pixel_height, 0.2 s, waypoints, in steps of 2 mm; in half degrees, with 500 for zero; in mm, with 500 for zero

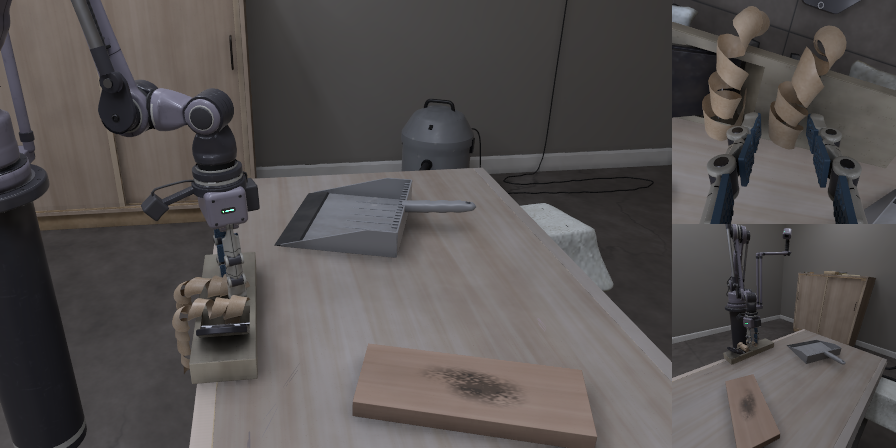R -147 437 738, 4 100 1, -38 0 92, 40. Camera 1218, 0 43 90, 100 0 0

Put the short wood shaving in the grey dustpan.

R231279389500500500501
